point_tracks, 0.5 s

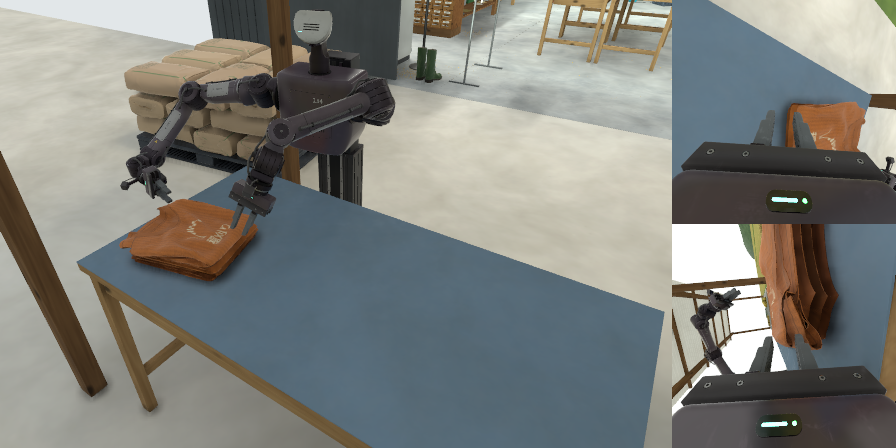R -606 -102 1690, 71 54 -44, -14 73 67, 30. L -262 9 1280, -43 82 38, -87 -49 7, 25. Base. Camera 962, -1 -82 -57
0: (148.8, 178.0, 1.742)
1: (166.1, 189.3, 1.673)
2: (167.5, 200.0, 1.707)
10: (255.1, 189.1, 1.235)
11: (231.9, 222.4, 1.281)
12: (246.2, 230.5, 1.278)
base: (0.000, 0.000, 0.000)

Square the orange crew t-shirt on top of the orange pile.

0: (151.9, 180.2, 1.731)
1: (169.4, 191.7, 1.662)
2: (170.8, 202.5, 1.696)
